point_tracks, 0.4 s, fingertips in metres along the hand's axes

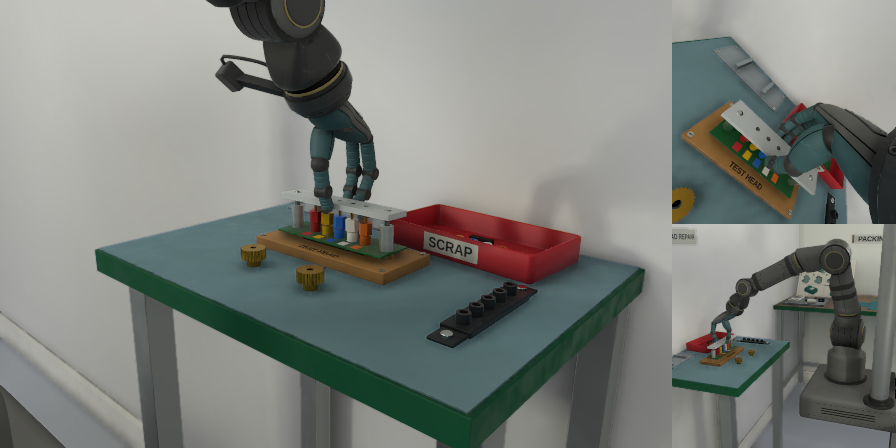R 5 -26 623, -4 96 27, 68 -17 72, 25, tips 13 19 104, 20 57 106, 6 57 105. Base. Camera 206, 0 -96 -27
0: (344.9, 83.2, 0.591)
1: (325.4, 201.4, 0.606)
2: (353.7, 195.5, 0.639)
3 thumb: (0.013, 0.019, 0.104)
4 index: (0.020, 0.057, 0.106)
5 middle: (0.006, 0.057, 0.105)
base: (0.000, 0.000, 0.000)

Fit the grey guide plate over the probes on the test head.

0: (344.1, 89.8, 0.593)
1: (329.3, 206.4, 0.614)
2: (348.6, 202.2, 0.636)
3 thumb: (0.014, 0.032, 0.101)
4 index: (0.019, 0.050, 0.103)
5 middle: (0.005, 0.051, 0.103)
